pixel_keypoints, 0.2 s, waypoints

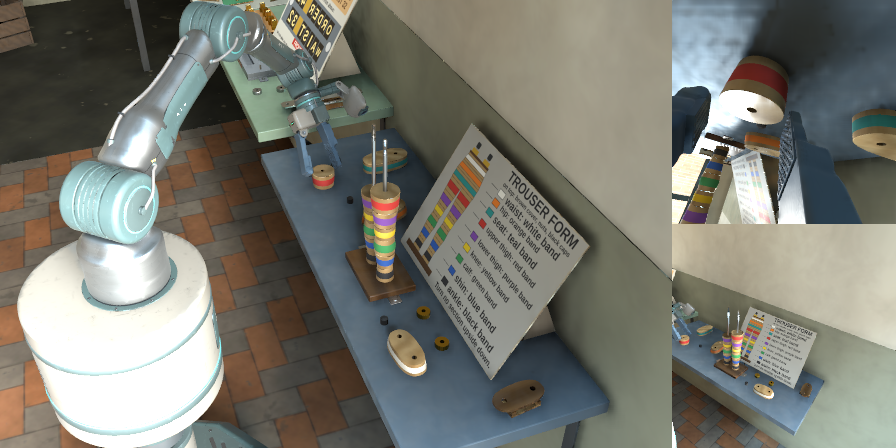R -4 -144 1834, 39 92 -1, 84 -35 42, 63. Base. Camera 1041, -4 -80 -60

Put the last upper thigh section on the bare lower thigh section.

R478351504483428504512411504 B500500500
